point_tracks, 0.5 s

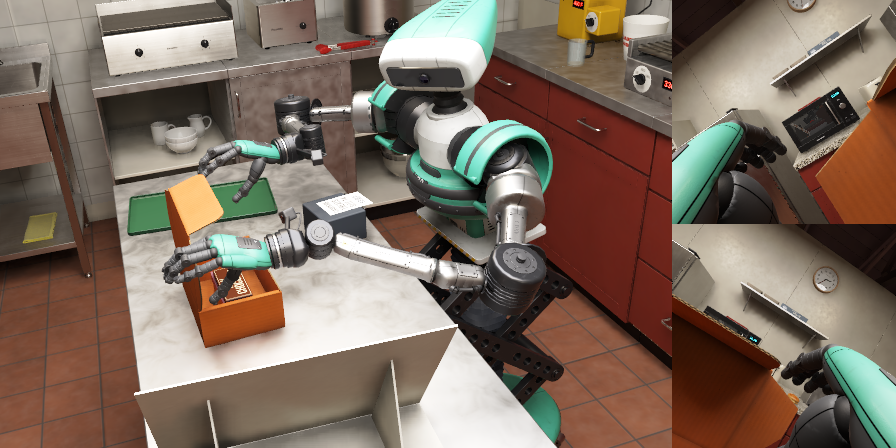R -237 -82 1522, -64 77 -1, -65 -54 -53, 78, tips 15 5 125, 21 96 126, 4 98 126, -12 96 122, -28 97 106. L -237 99 1208, -70 69 20, 67 52 53, 83, tips 15 2 124, 21 -96 126, 4 -96 126, -12 -97 122, -27 -94 107. Base. Camera 842, -6 -88 -47
0: (258.6, 140.0, 1.523)
1: (238.8, 197.2, 1.548)
2: (204.7, 170.5, 1.496)
3: (0.015, 0.005, 0.125)
4: (0.021, 0.096, 0.126)
5: (0.004, 0.098, 0.126)
6: (-0.012, 0.096, 0.122)
7: (-0.028, 0.097, 0.106)
10: (240.6, 233.1, 1.184)
11: (215.7, 297.0, 1.235)
12: (167.7, 267.6, 1.180)
13: (0.015, 0.002, 0.124)
14: (0.021, -0.096, 0.126)
15: (0.004, -0.096, 0.126)
16: (-0.012, -0.097, 0.122)
17: (-0.027, -0.094, 0.107)
base: (0.000, 0.000, 0.000)

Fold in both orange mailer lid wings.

0: (207.3, 139.9, 1.565)
1: (192.1, 197.1, 1.590)
2: (154.3, 171.0, 1.536)
3: (0.015, -0.002, 0.124)
4: (0.021, 0.095, 0.126)
5: (0.004, 0.096, 0.126)
6: (-0.012, 0.097, 0.122)
10: (240.3, 233.1, 1.183)
11: (215.5, 297.1, 1.235)
12: (167.4, 267.6, 1.180)
13: (0.015, 0.003, 0.124)
16: (-0.013, -0.096, 0.122)
17: (-0.028, -0.097, 0.106)
